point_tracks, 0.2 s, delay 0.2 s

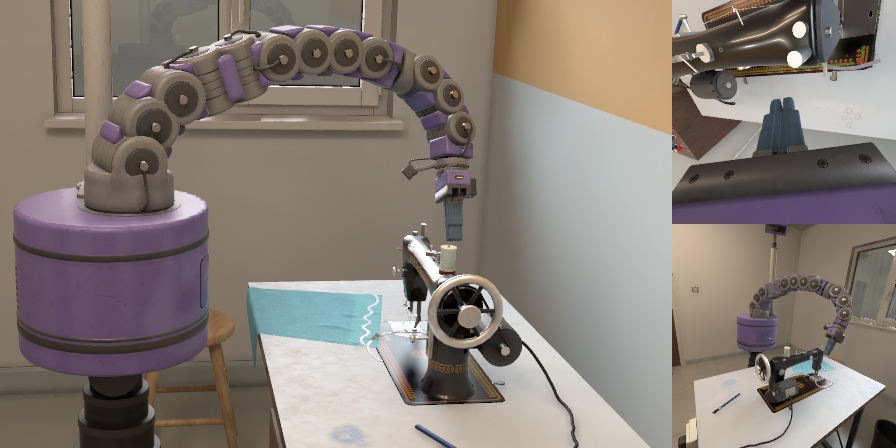R 237 22 2029, 1 99 -17, -16 17 97, 2. Base. Camera 1495, 3 -97 -25
0: (451.2, 175.4, 2.050)
1: (454.7, 232.9, 2.019)
2: (451.7, 234.7, 2.040)
base: (0.000, 0.000, 0.000)

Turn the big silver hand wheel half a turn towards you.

0: (470.6, 170.3, 1.941)
1: (469.3, 232.2, 1.916)
2: (463.7, 232.9, 1.952)
